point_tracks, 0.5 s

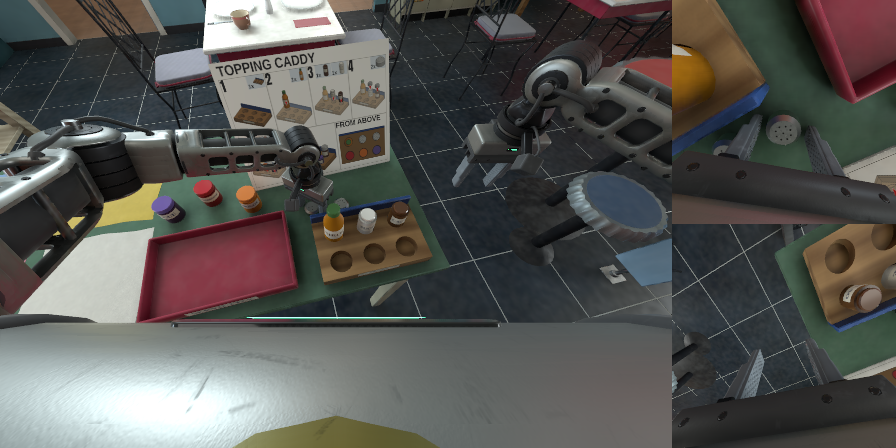R 290 -93 473, 1 47 88, -100 1 0, 56. L -65 -45 606, 0 47 88, -87 -44 24, 57. Base. Head 0 62. Camera 530, 0 -47 -88
0: (511.7, 131.6, 0.367)
1: (490.5, 178.7, 0.473)
2: (454.5, 179.0, 0.473)
10: (305.9, 177.2, 0.501)
11: (299.3, 200.3, 0.616)
12: (323.3, 212.3, 0.597)
base: (0.000, 0.000, 0.000)
head: (0.000, 1.081)

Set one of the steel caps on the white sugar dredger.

0: (511.4, 131.7, 0.367)
1: (490.3, 178.7, 0.473)
2: (454.3, 179.1, 0.473)
10: (305.3, 173.8, 0.490)
11: (307.4, 202.2, 0.599)
12: (314.1, 205.5, 0.594)
